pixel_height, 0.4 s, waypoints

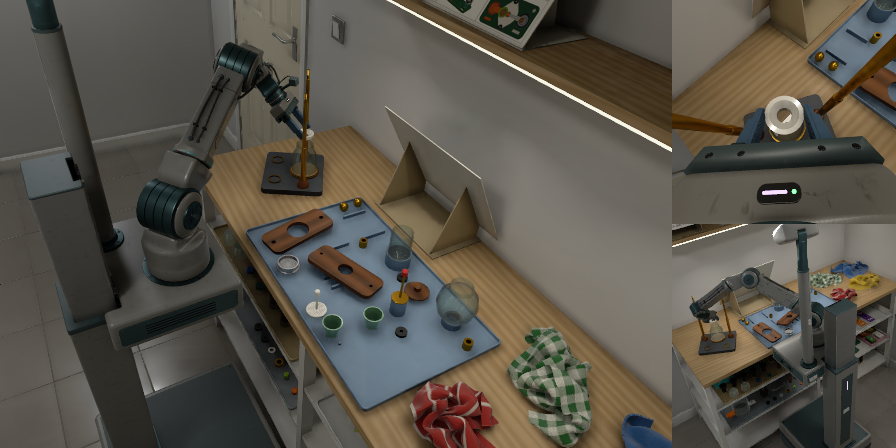R -48 847 1520, 65 74 -15, -22 0 -98, 55. Base. Camera 1024, 4 63 78, 100 -7 0

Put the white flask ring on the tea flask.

R304129177500500500494 B500500500
